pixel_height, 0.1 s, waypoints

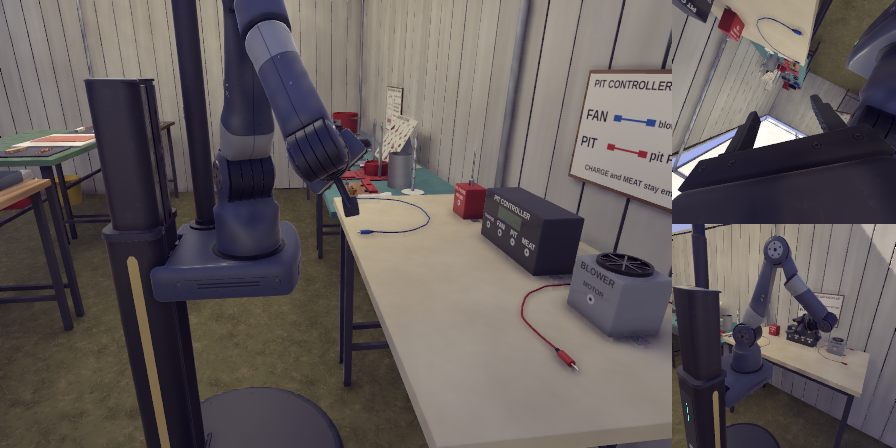R 13 173 773, 17 32 93, -73 68 -10, 74. Base. Camera 438, 0 35 94, 100 -1 0

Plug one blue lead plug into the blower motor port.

R346173246499458466492 B500500500
